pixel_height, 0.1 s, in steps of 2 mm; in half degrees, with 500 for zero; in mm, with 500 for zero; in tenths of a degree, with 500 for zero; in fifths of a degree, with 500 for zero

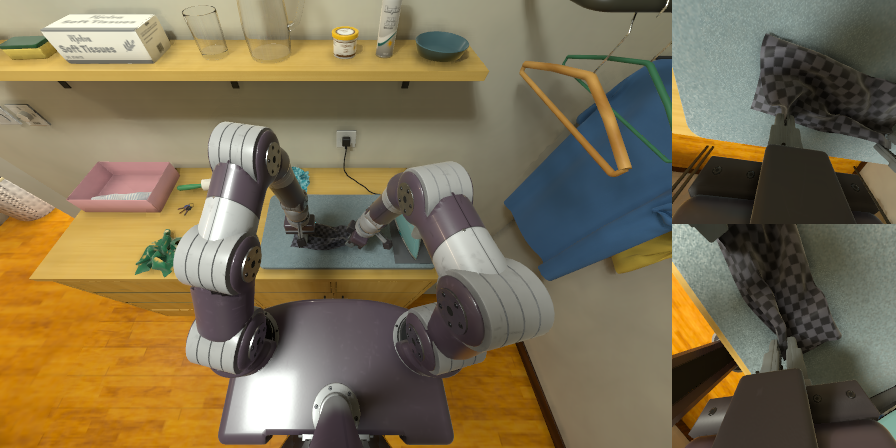R 53 718 383, -30 95 13, 37 -1 93, 12. L -116 711 392, 0 100 0, 100 0 0, 2. Base. Head 0 57. Camera 1673, 0 84 54, 100 0 0

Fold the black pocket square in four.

R350236483498495495494 L303234487500500500498 B500500500
